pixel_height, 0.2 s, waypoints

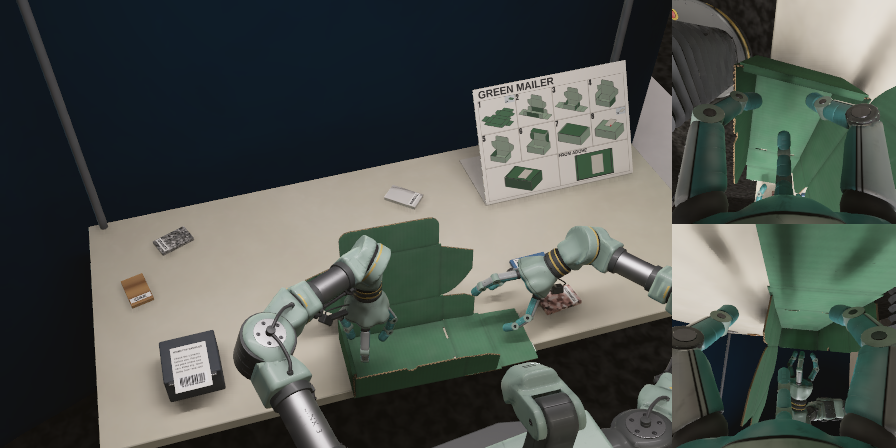R 286 1332 1086, -77 64 -7, -17 -30 -94, 110, tips 0 -63 146, 54 31 146, -55 32 147. L 4 1301 962, -2 100 -5, -82 1 57, 57, tips 0 36 147, 32 -18 146, -32 -18 147. Base. Camera 1409, -3 70 71, 100 4 0

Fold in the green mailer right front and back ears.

R492300077500500500501t500500500i500500500m500500500 L370336097500523499501t500500500i500500500m500500500 B500500500
